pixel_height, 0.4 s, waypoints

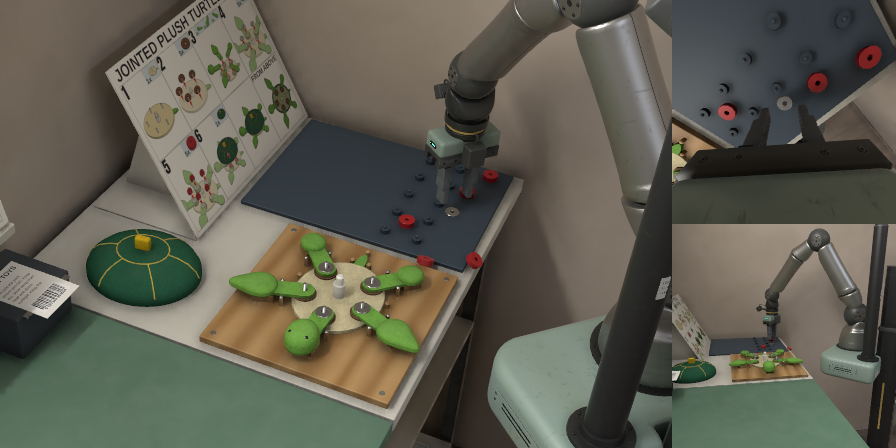R 264 1065 1495, 0 100 0, 90 0 44, 37. Base. Camera 1104, 4 61 79, 100 -6 0

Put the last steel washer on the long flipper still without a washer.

R452205009500500499500 B500500500
